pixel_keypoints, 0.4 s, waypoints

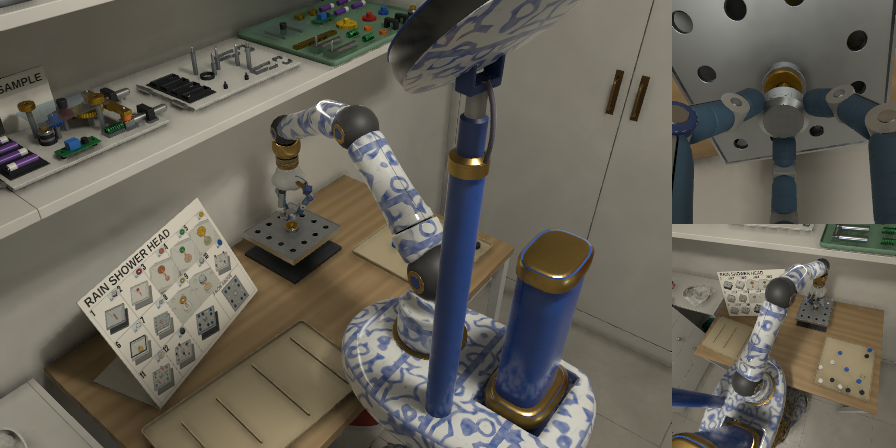R -125 -35 1703, 1 81 59, -99 9 -10, 31, tips 0 -24 146, 20 12 146, -20 12 146. Base. Camera 1118, -2 -81 -59

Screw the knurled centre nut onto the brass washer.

R452430504461483503448486504t500507497i491495496m509495496 B500500500
